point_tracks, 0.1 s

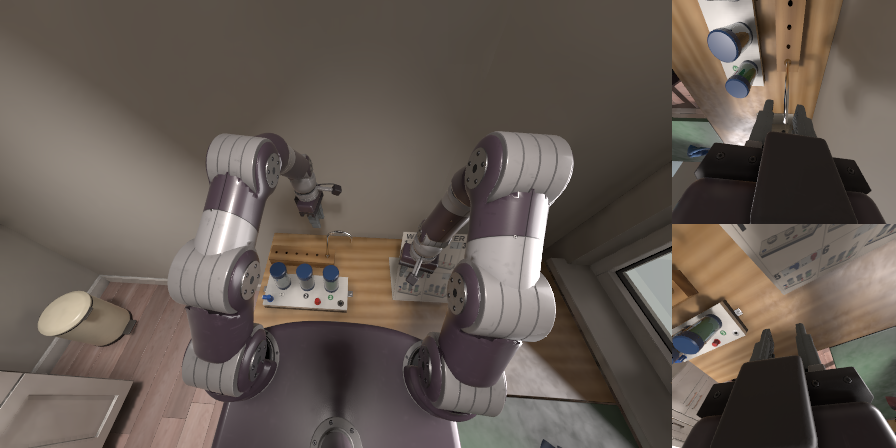R 230 152 735, -1 59 81, 95 26 -18, 34. L -61 -13 796, 17 61 77, 24 -79 57, 30. Base. Camera 937, 0 -59 -81
0: (420.1, 253.2, 0.638)
1: (399.8, 269.1, 0.740)
2: (417.1, 274.2, 0.730)
10: (307.7, 194.1, 0.703)
11: (319.0, 213.5, 0.810)
12: (314.8, 225.0, 0.781)
base: (0.000, 0.000, 0.000)

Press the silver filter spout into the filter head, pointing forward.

0: (443.6, 254.2, 0.623)
1: (420.1, 270.4, 0.726)
2: (438.0, 275.6, 0.715)
10: (316.8, 195.5, 0.706)
11: (326.9, 213.7, 0.815)
12: (324.9, 225.5, 0.786)
